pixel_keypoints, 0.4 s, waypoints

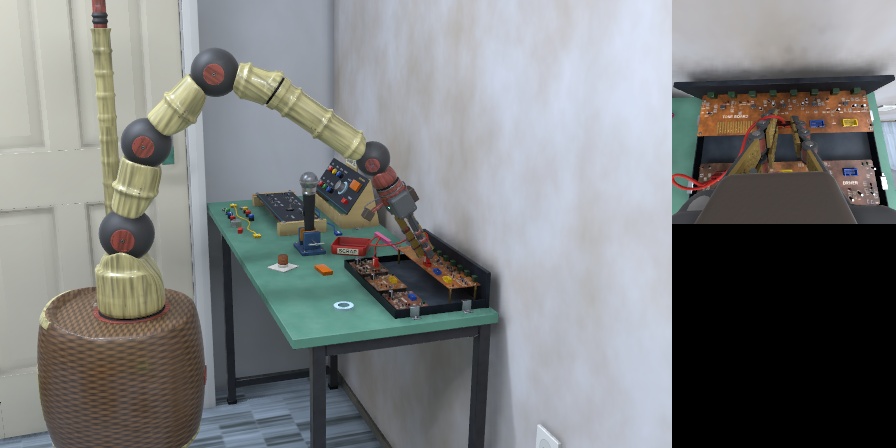R 223 62 2008, 49 78 39, 31 26 -92, 21. Base. Camera 707, 0 -96 -27

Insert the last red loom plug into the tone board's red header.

R566485502585539497589543506 B500500500
